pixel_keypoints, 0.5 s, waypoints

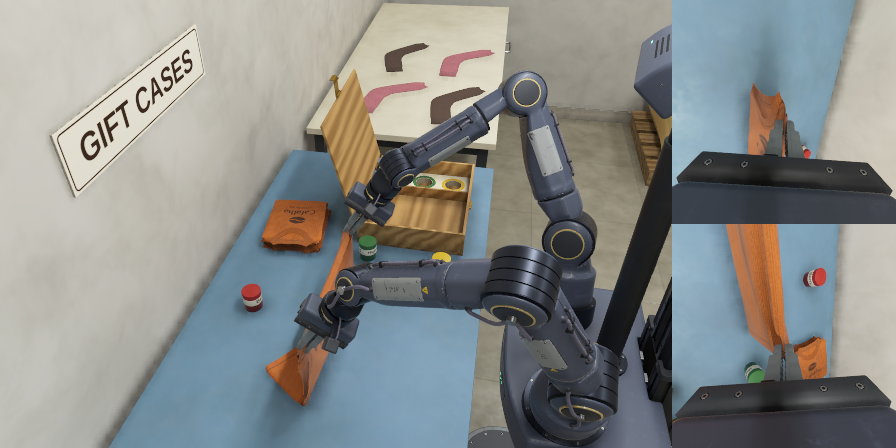R 36 11 1458, -47 61 63, -85 -52 -12, 4. L -61 242 1165, -47 61 64, -85 -51 -13, 4. Base. Camera 1113, -5 -79 -61

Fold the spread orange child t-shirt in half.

R554482510531529510525523510 L517659515485698514492705513
